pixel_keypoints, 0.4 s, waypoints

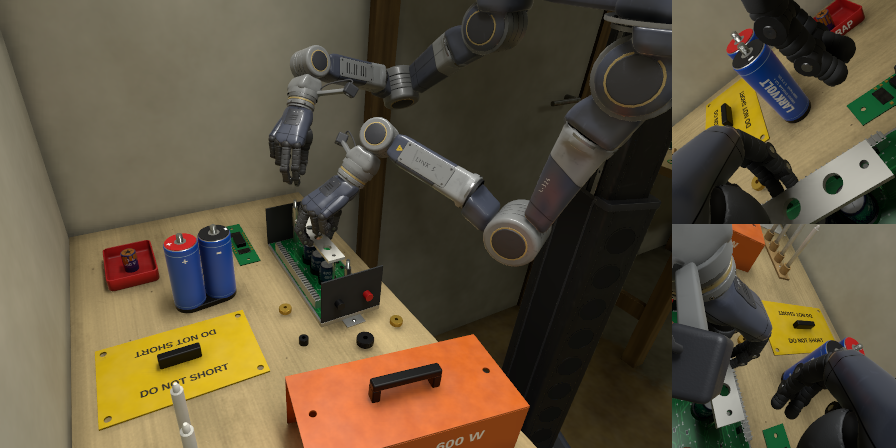R -82 -107 987, -3 86 51, -31 48 -82, 36, tips 15 21 124, 24 73 126, 7 72 125, -10 41 66, -22 39 60. L -37 25 946, -7 84 54, 89 -20 42, 30, tips 15 -23 124, 24 -68 126, 7 -68 125, -10 -43 56, -22 -42 51. Base. Camera 611, 3 -86 -51

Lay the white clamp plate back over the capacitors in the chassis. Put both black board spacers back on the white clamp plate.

R460344500467416503455433497t500500500i500501500m500500500r500500500l500500500 L484444503489518500474523506t502474492i499513497m499512496r500500500l501500500 B500500500
